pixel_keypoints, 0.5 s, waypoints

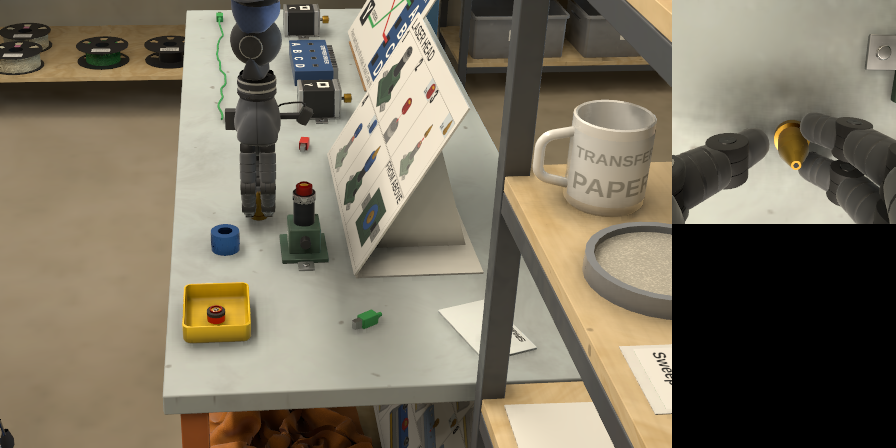R -123 -40 1791, -1 89 45, 5 45 -89, 20, tips 0 -22 177, 15 20 178, -15 21 178. Camera 849, 2 -88 -48

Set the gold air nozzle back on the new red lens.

R421358500423458495423466505t500508499i500494499m500493499
